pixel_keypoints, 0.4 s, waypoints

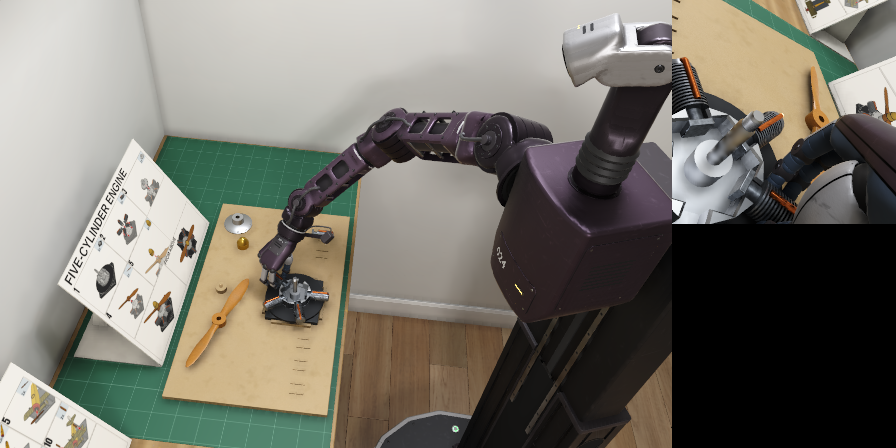R -134 129 1415, -6 68 73, -69 50 -53, 19, tips 12 21 105, 20 52 106, 5 53 105, -8 35 47, -18 35 42. Base. Camera 1179, 5 -68 -73

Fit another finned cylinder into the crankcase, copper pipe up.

R441533503446579500437587505t502517495i499490497m500493497r500499501l500500500 B500500500
